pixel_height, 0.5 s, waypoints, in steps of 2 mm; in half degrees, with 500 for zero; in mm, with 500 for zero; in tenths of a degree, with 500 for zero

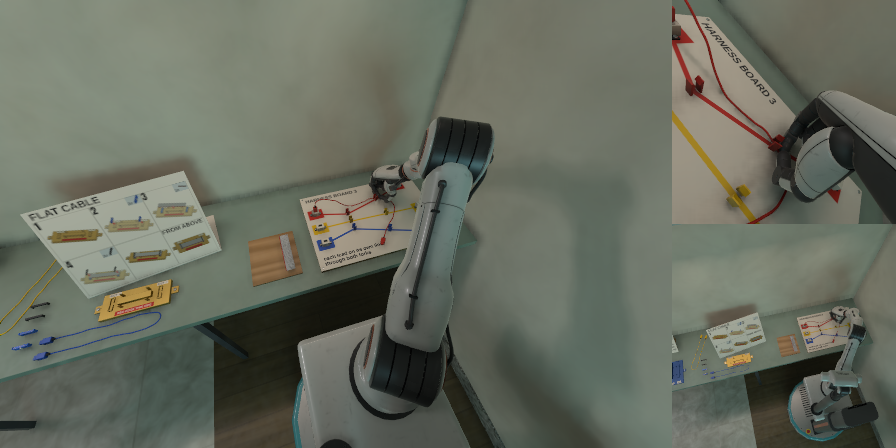R 191 768 749, 0 100 1, -59 0 81, 0, tips 25 57 155, 27 74 157, 9 64 89, -14 61 79, -31 59 72. Base. Camera 1580, 0 79 62, 100 0 0

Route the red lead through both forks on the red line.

R380195410500500500513t500485500i497517499m500497516r500497510l501497509 B500500500
